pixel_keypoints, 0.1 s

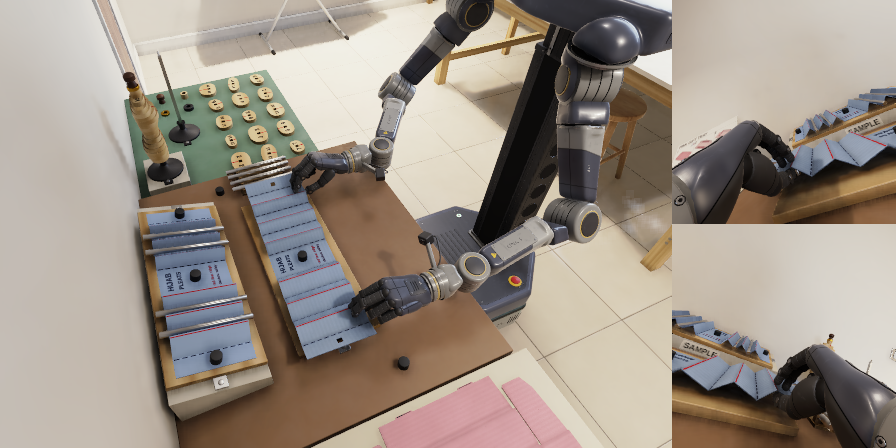R -92 -88 1084, -69 70 16, -63 -48 -61, 8, tips 15 35 124, 24 58 125, 6 57 125, -10 40 66, -21 39 60. L 45 168 844, -78 53 33, 51 25 82, 7, tips 15 -34 125, 24 -56 126, 7 -56 126, -10 -41 66, -21 -39 60. Base. Camera 790, -1 -67 -74

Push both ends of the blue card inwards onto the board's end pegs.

R494396500465449498459444503t499500500i500495500m500495500r500500500l500500500 L572582498524627495519626502t500496500i500503499m500502499r500500500l500500499 B500500500
